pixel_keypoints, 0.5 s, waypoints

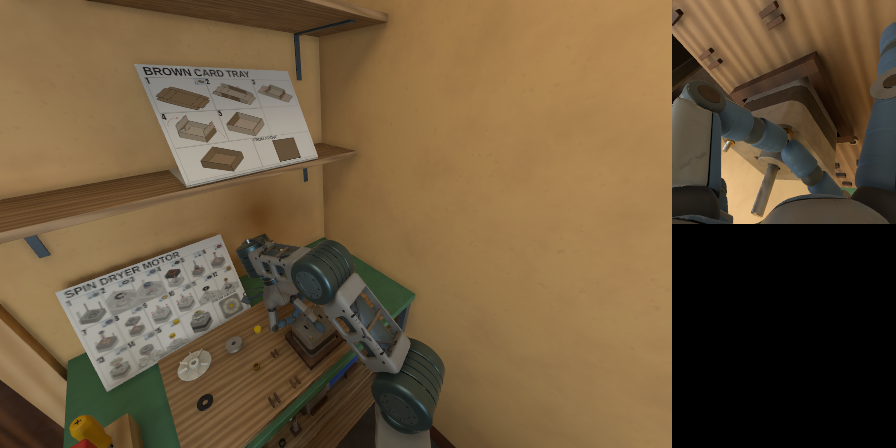R -124 304 729, 35 90 27, 54 -43 73, 2, tips 0 -10 127, 110 0 149, 0 11 128, -110 0 149. Base. Camera 729, 0 -87 -50

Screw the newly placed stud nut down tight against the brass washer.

R455591524456648507460647486t500505495i489500506m500490490r511500505
